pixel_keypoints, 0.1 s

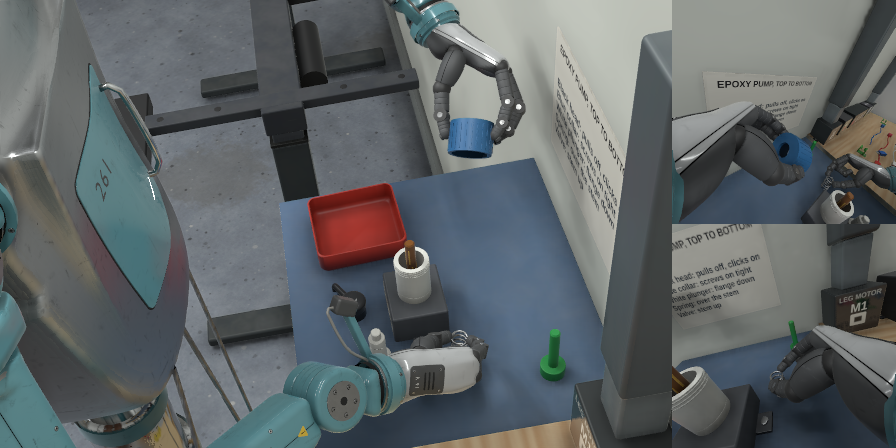R 147 140 1102, 30 -19 93, 95 12 -28, 8, tips 16 31 124, 16 62 125, 7 45 63. L 165 -114 1113, -11 99 -12, -96 -8 25, 45, tips 15 -16 124, 21 -76 125, 4 -76 125. Camera 955, -13 -68 -72

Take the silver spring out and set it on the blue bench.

R601722499611670499630674500t500499500i500500500m500500500 L643217500614356498655360502t502478496i499513498m501508498
